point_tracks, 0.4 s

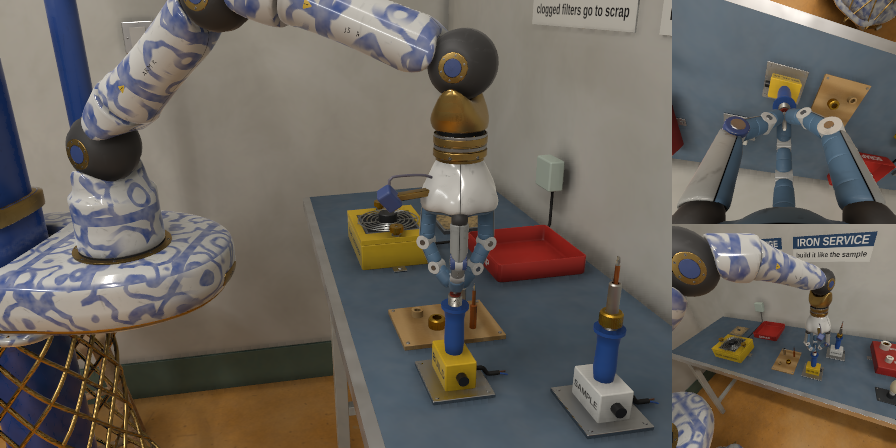R 146 65 730, 4 94 35, 15 -35 92, 3, tips 0 -9 146, 9 5 147, -8 4 147. Base. Camera 474, -5 -93 -35
0: (457.9, 181.2, 0.688)
1: (455.5, 280.4, 0.719)
2: (454.8, 272.3, 0.740)
3: (0.000, -0.009, 0.146)
4: (0.009, 0.005, 0.147)
5: (-0.008, 0.004, 0.147)
base: (0.000, 0.000, 0.000)

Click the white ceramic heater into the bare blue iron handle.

0: (466.8, 136.9, 0.706)
1: (464.2, 236.7, 0.734)
2: (463.0, 227.7, 0.762)
3: (0.000, -0.015, 0.146)
4: (0.013, 0.008, 0.147)
5: (-0.012, 0.008, 0.147)
